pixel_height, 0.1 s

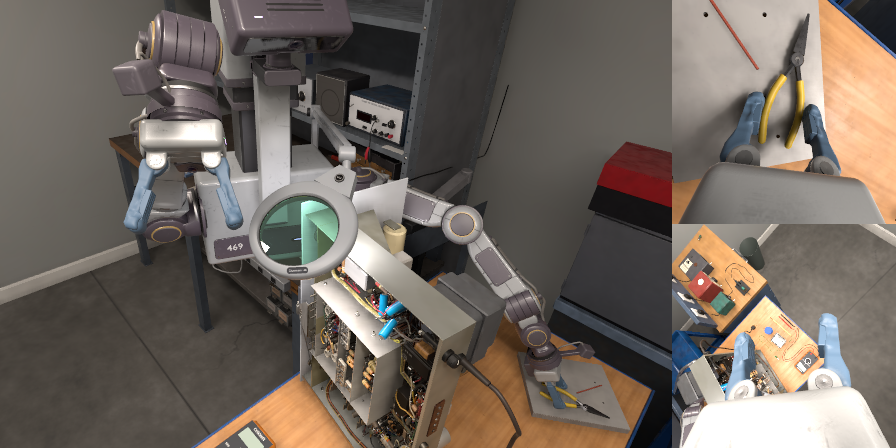R -130 211 340, 12 71 -69, -99 0 -16, 72. L 550 810 619, 49 83 -27, -48 0 -88, 43. Base. Camera 841, 3 53 85, 100 -5 0

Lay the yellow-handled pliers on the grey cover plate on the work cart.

R185217630 L559392031500499500522 B500500500
